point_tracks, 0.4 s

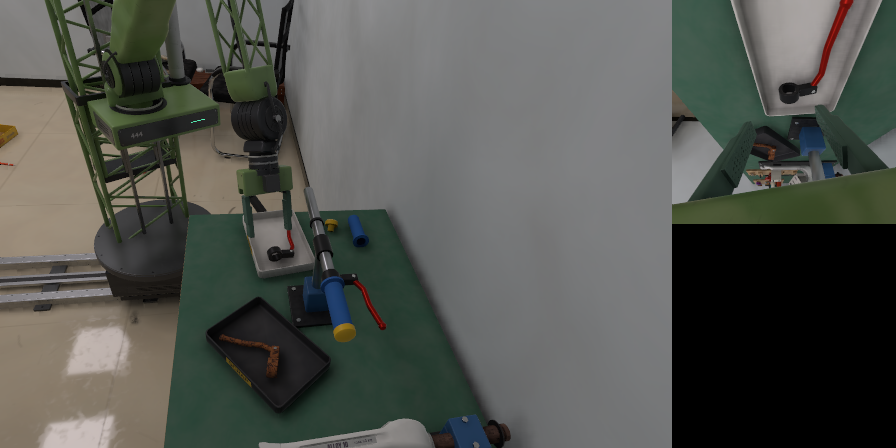R -149 13 919, 5 96 26, 85 -18 50, 79. Camera 694, 12 -77 -63
0: (263.8, 175.8, 0.888)
1: (247.8, 232.8, 0.895)
2: (288.7, 224.7, 0.944)

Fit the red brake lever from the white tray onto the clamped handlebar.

0: (267.3, 170.1, 0.926)
1: (251.4, 224.8, 0.932)
2: (292.5, 218.7, 0.971)
